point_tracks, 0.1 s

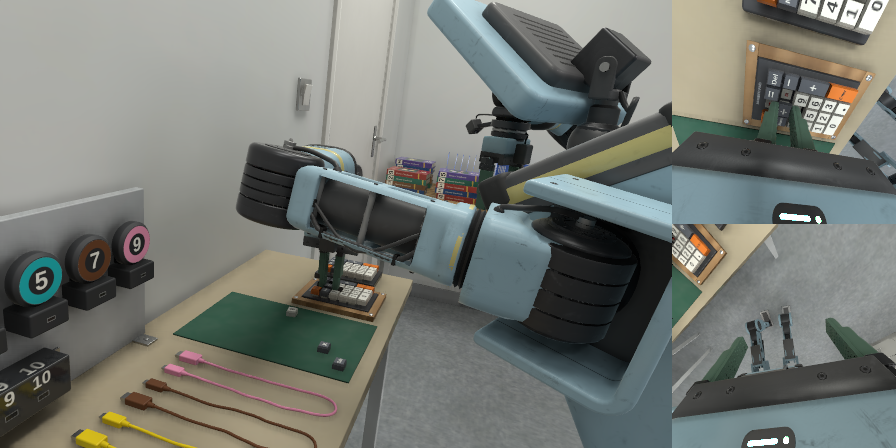R 313 -47 907, -10 96 27, 68 -13 72, 110. L -13 117 932, -10 96 26, 95 17 -27, 17. Base. Camera 398, 10 -96 -27
0: (507.0, 137.0, 0.875)
1: (479.6, 202.0, 0.860)
2: (508.5, 195.9, 0.954)
10: (334.5, 223.8, 0.900)
11: (337.3, 283.0, 0.927)
12: (320.0, 279.2, 0.937)
base: (0.000, 0.000, 0.000)

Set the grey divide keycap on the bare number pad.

0: (507.1, 137.0, 0.875)
1: (479.7, 202.0, 0.860)
2: (508.5, 195.9, 0.954)
10: (334.4, 224.7, 0.901)
11: (333.1, 282.9, 0.930)
12: (323.7, 280.8, 0.935)
